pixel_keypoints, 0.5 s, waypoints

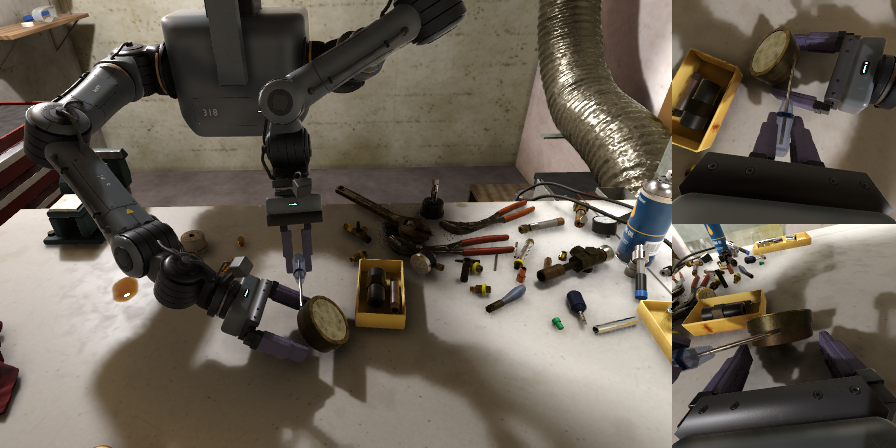R -53 169 700, 91 39 16, -8 53 -84, 94. L -66 73 762, 8 100 4, -99 8 -8, 22. Base. Camera 555, -2 -83 -55

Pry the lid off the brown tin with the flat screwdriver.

R408617502481621501473698501 L457459499457560500468559498 B500500500
